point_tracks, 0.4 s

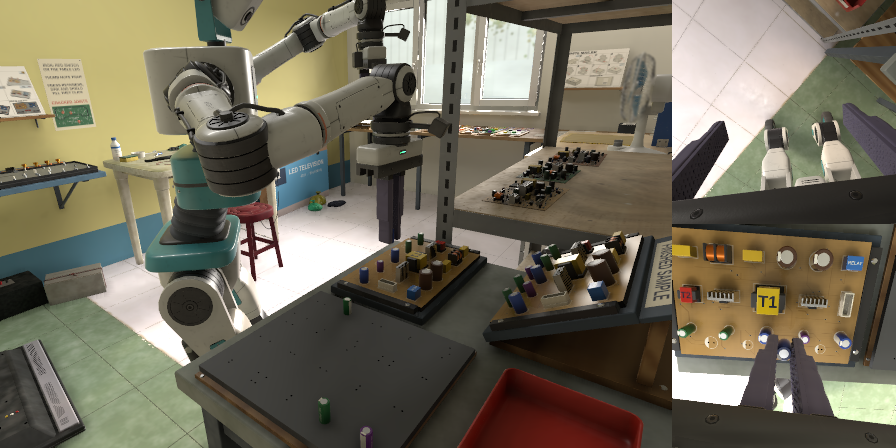R 98 18 744, 3 94 34, -69 26 -67, 14. L 93 -283 1076, 4 94 34, 16 33 -93, 128. Base. Camera 1217, -4 -94 -34
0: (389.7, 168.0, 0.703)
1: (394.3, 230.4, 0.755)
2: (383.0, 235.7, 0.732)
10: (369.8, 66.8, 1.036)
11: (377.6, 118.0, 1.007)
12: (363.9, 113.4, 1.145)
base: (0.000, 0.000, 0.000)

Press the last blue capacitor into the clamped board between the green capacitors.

0: (404.8, 164.8, 0.786)
1: (408.2, 223.0, 0.828)
2: (398.6, 223.9, 0.825)
10: (369.9, 66.8, 1.036)
11: (377.6, 118.0, 1.008)
12: (363.9, 113.4, 1.145)
base: (0.000, 0.000, 0.001)
